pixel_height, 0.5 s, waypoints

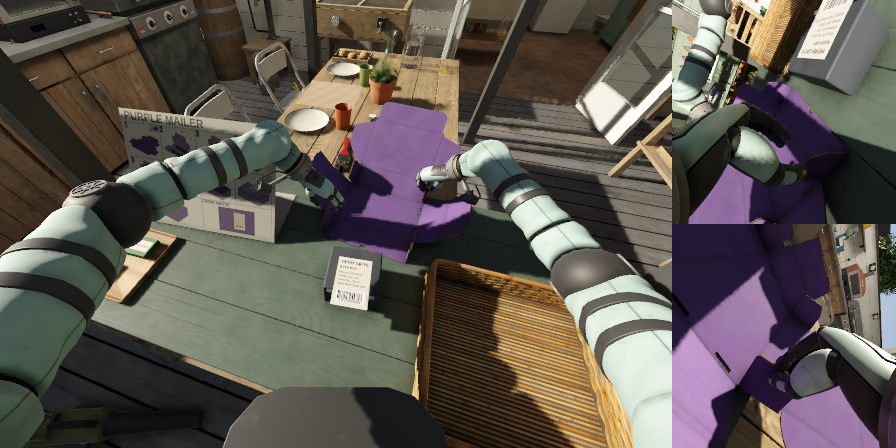R 260 505 540, 14 93 35, -92 0 39, 0, tips 15 34 104, 18 43 104, 3 43 105. L -26 470 441, 9 97 23, -93 0 36, 33, tips 13 -16 104, 18 -62 105, 4 -63 105. Base. Head 0 45. Camera 579, 0 78 63, 100 0 0

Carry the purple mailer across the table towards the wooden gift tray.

R425187073500500500500t501525487i498485492m501487492 L325209086500501500495t500496500i500504500m500504500 B500500500 E501500
